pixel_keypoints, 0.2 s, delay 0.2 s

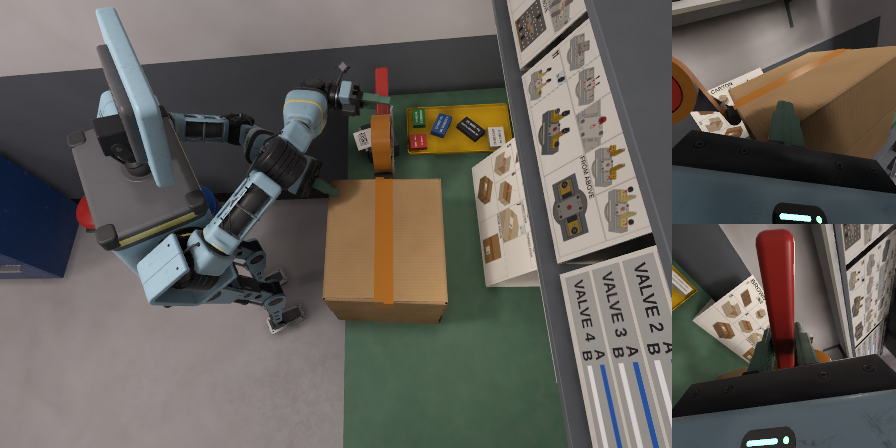R 136 -330 1150, 97 18 -18, -15 -16 -98, 25. L -5 -87 1156, 83 48 -30, -42 87 24, 0. Base. Camera 2171, -13 -40 -91

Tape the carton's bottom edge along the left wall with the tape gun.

R506317487549327480549324501 L463423504497456506500447506 B500500500
